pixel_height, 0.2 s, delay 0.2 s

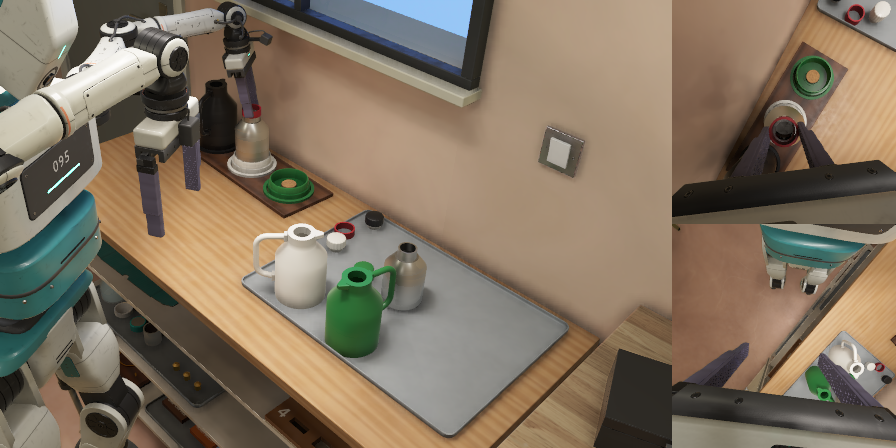R -225 673 983, 0 100 0, 25 0 97, 128. L -185 913 1819, 18 98 -3, -14 0 -99, 51. Base. Camera 1107, 3 58 82, 100 -5 0

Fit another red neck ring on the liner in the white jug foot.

R175203435500500500500 L250115168500500501491 B500500500
